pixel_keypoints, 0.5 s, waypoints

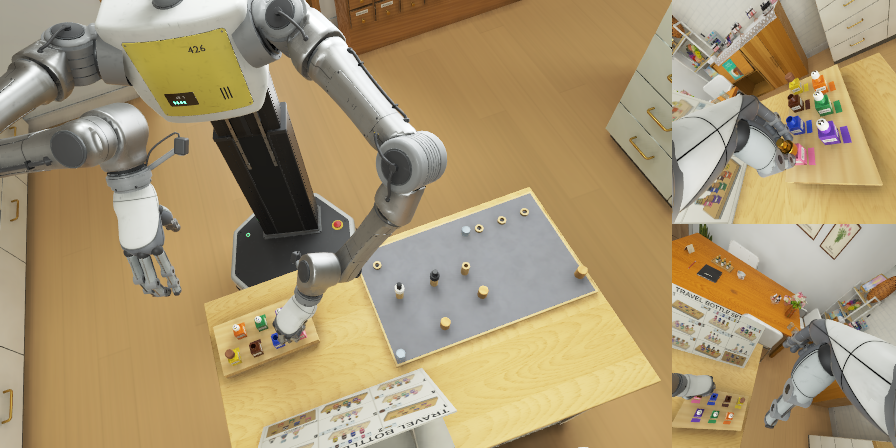R -279 56 833, 13 50 86, 5 86 -51, 104, tips 9 -10 133, 25 112 135, 7 113 135, -11 113 131. L -101 266 1223, 14 50 85, 72 -64 26, 16, tips 16 -33 134, 25 -67 135, 7 -65 135, -11 -46 60. Base. Camera 1253, -13 -50 -86

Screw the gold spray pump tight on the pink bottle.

R306495500 L451630501465656495457652508t501494498i500503499m500502499r500499500 B501500500
